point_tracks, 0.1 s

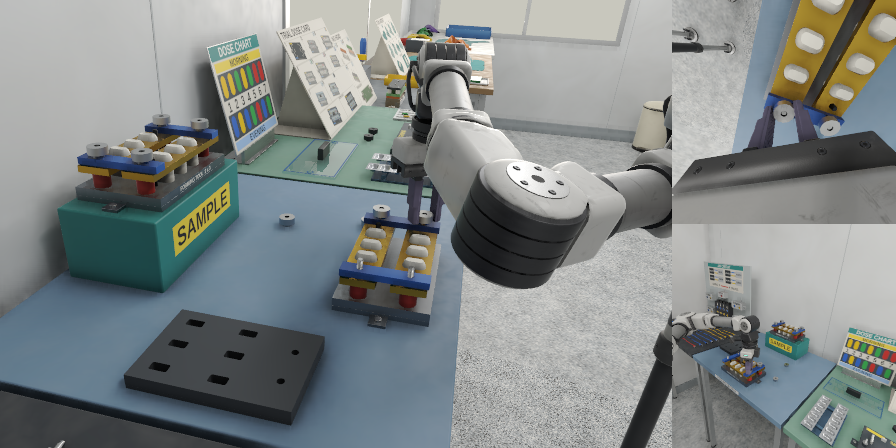R 139 -16 851, -4 90 44, -94 11 -32, 27. Base. Camera 429, 4 -90 -44
0: (432.6, 138.8, 0.799)
1: (436.8, 211.3, 0.859)
2: (410.0, 214.5, 0.844)
base: (0.000, 0.000, 0.000)

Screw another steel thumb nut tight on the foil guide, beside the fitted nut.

0: (432.8, 138.7, 0.799)
1: (440.0, 210.8, 0.861)
2: (407.0, 214.7, 0.843)
